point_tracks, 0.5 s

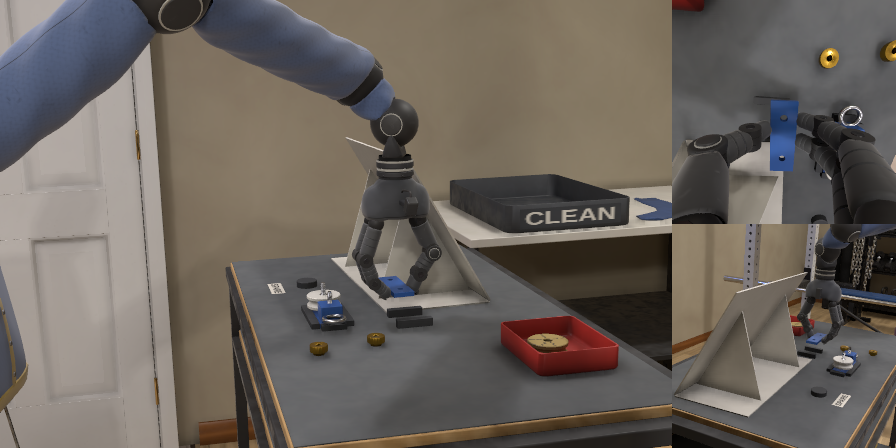R 100 97 1436, 3 98 19, -98 7 -19, 29, tips 0 -27 176, 15 24 178, -15 25 178. Camera 464, -3 -98 -20
0: (394.7, 210.6, 1.413)
1: (410.1, 280.9, 1.441)
2: (381.3, 283.3, 1.432)
3: (0.000, -0.027, 0.176)
4: (0.015, 0.024, 0.178)
5: (-0.015, 0.025, 0.178)

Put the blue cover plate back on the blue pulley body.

0: (344.8, 199.1, 1.422)
1: (356.7, 269.7, 1.448)
2: (336.6, 271.2, 1.442)
3: (0.000, -0.015, 0.173)
4: (0.015, 0.013, 0.175)
5: (-0.015, 0.017, 0.175)
